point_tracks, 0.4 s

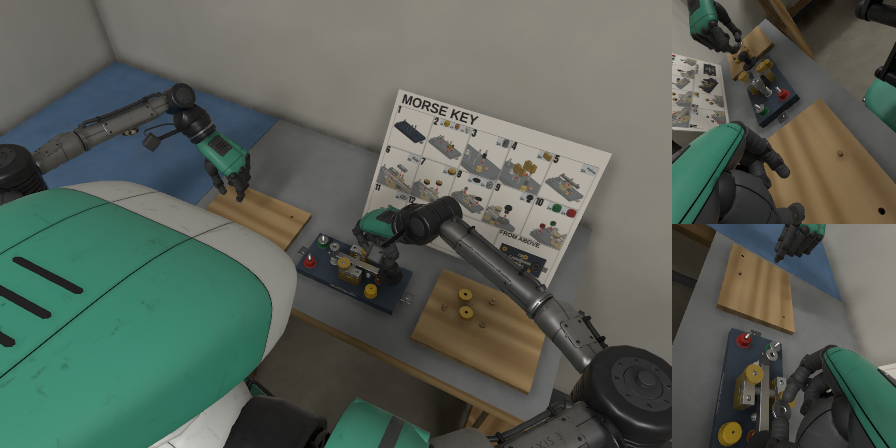R 72 62 914, 0 65 76, -61 -60 51, 7, tips 18 31 107, 19 61 108, 6 45 65, -10 42 58, -22 42 52. L -228 -66 1041, -1 64 77, -87 -39 31, 15, tips 15 -25 124, 15 -68 126, 6 -43 74, -10 -40 66, -21 -39 59. Base. Camera 849, 1 -64 -77
0: (377.1, 213.5, 0.823)
1: (377.4, 260.0, 0.907)
2: (368.0, 250.8, 0.921)
3: (0.018, 0.031, 0.107)
4: (0.019, 0.061, 0.108)
5: (0.006, 0.045, 0.065)
6: (-0.010, 0.042, 0.058)
7: (-0.022, 0.042, 0.052)
10: (220.4, 150.3, 0.950)
11: (223.4, 189.3, 1.047)
12: (236.4, 195.4, 1.036)
13: (0.015, -0.025, 0.124)
14: (0.015, -0.068, 0.126)
15: (0.006, -0.043, 0.074)
16: (-0.010, -0.040, 0.066)
17: (-0.021, -0.039, 0.059)
base: (0.000, 0.000, 0.000)

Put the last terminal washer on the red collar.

0: (340.6, 201.9, 0.840)
1: (344.1, 247.5, 0.926)
2: (335.3, 240.9, 0.936)
3: (0.017, 0.032, 0.105)
4: (0.019, 0.056, 0.105)
5: (0.007, 0.044, 0.065)
6: (-0.010, 0.042, 0.057)
7: (-0.021, 0.042, 0.052)
10: (220.4, 150.0, 0.949)
11: (223.4, 189.1, 1.047)
12: (236.4, 195.1, 1.036)
16: (-0.010, -0.040, 0.065)
